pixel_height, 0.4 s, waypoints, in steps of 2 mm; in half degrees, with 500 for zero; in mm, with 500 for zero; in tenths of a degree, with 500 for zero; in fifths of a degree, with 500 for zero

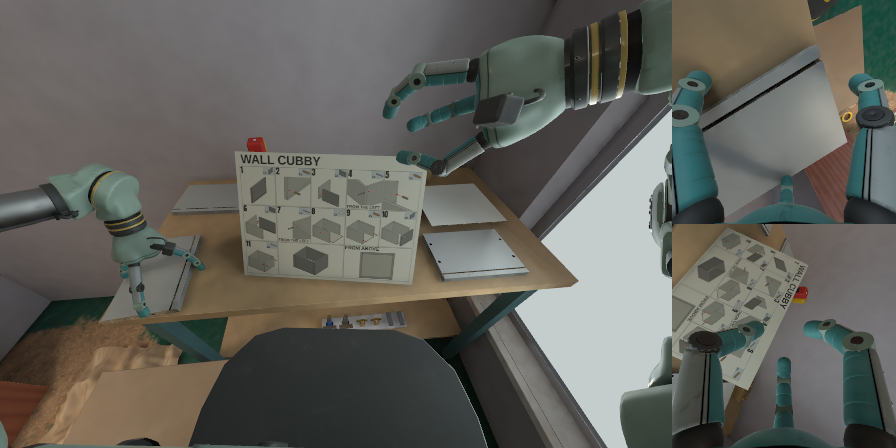R 94 123 300, -68 52 51, -1 -71 71, 50, tips 0 -33 146, 29 17 147, -29 17 147. L -416 476 275, 5 96 -28, 23 -29 -93, 142, tips 0 81 146, 75 -43 144, -94 -49 131. Base. Head 1 45. Camera 1300, 0 71 71, 100 0 0

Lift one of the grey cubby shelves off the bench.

R405129588500500500499t500500500i500500500m500500500 L161286408497500494500t500498500i484508505m505497503 B500500500
